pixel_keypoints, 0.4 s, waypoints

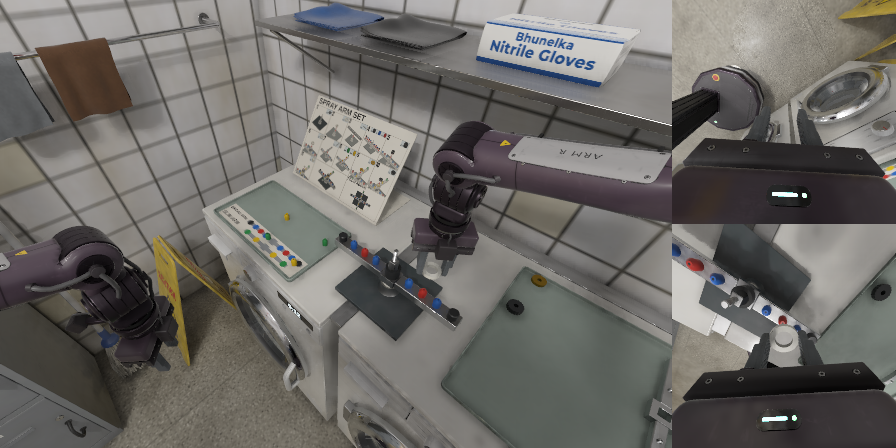R 203 93 642, 0 73 68, 99 7 -8, 40. L -334 256 602, -1 73 68, -7 -68 73, 38. Base. Camera 676, 0 -73 -69

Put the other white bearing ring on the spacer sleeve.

R568466564555528554565528559 L306645500 B500500500
